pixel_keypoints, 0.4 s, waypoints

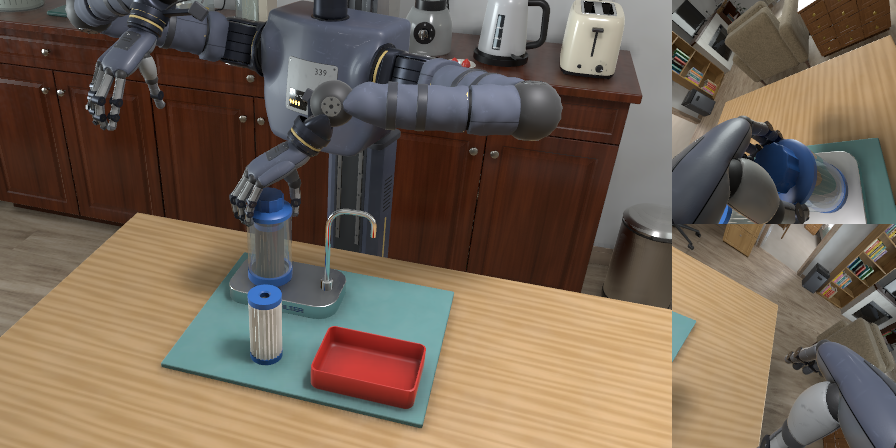R -347 -193 1181, -3 86 51, -54 42 -73, 96, tips 15 -12 123, 21 106 124, 4 106 125, -13 107 122, -28 104 102. L -114 -23 1174, -2 86 51, 98 -9 18, 70, tips 15 -6 125, 21 -91 125, 4 -91 125, -13 -85 122, -28 -87 109. Camera 760, 3 -86 -51

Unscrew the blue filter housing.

R291230501324318500274348501 L430383500446466515417491485t504460493i499525498m500513498r501504500l500500500
